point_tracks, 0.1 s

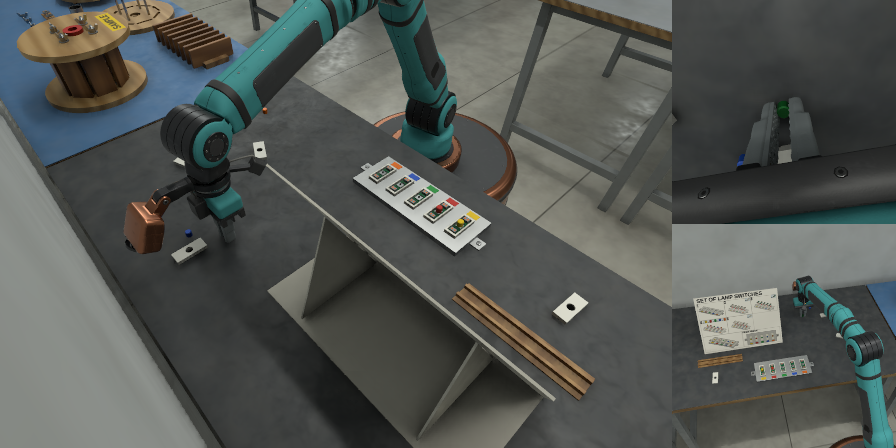R -211 16 829, 2 68 74, 66 54 -51, 11. Base. Camera 636, -1 -67 -74
0: (211.4, 185.3, 0.741)
1: (221.4, 226.9, 0.837)
2: (230.0, 235.9, 0.821)
base: (0.000, 0.000, 0.000)

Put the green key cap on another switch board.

0: (211.3, 184.0, 0.738)
1: (221.7, 226.3, 0.834)
2: (229.5, 234.4, 0.819)
